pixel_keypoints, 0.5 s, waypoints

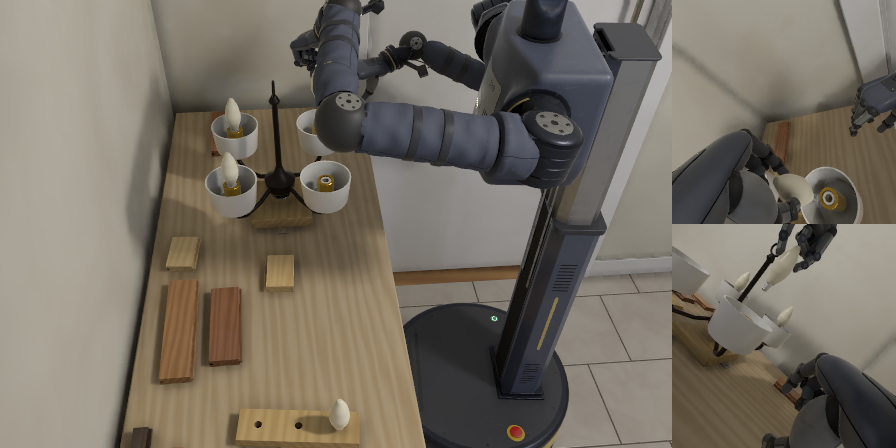R 29 -308 1668, -48 77 42, -77 -14 -63, 32, tips 15 14 124, 15 79 126, 6 44 74, -10 40 66, -21 39 60. L -39 -324 1431, 0 73 69, 60 55 -58, 13, tips 14 -28 124, 15 -66 125, 7 -45 62, -10 -43 56, -22 -42 51. Base. Camera 1894, 0 -72 -69

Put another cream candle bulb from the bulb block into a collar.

R534257500518322500502315500t500500500i500500500m500500500r500500500l500500500 L481229525485306526480299521t502488497i502513496m500501501r500500500l500500500 B500500500
